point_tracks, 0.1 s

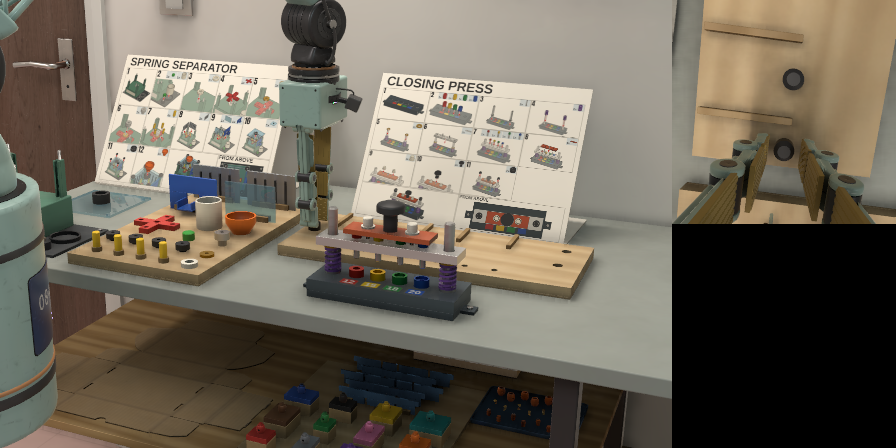R -39 -25 1802, 0 95 30, -41 28 -87, 35. Base. Camera 579, 0 -95 -30
0: (313.3, 144.8, 1.765)
1: (320.0, 205.3, 1.826)
2: (307.1, 213.2, 1.778)
base: (0.000, 0.000, 0.000)

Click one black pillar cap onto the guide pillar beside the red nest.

0: (313.1, 149.1, 1.768)
1: (319.9, 209.3, 1.828)
2: (307.1, 217.4, 1.780)
